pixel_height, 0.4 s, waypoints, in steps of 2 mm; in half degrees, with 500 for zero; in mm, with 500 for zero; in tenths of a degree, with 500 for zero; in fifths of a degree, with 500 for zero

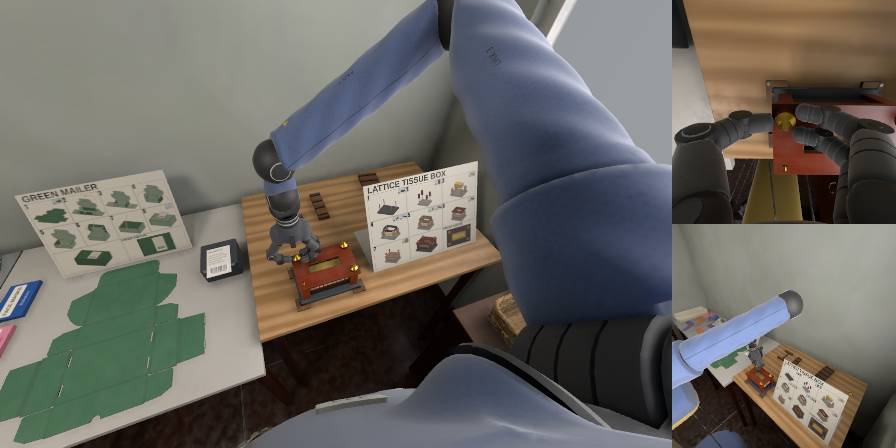R -125 660 443, 0 100 0, 96 0 28, 24, tips 0 -24 158, 15 23 160, -15 22 160. Base. Head -19 48. Camera 1588, 0 75 67, 100 0 0

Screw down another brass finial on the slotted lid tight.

R296258464500410501499t500500500i500500500m500500500 B500500500
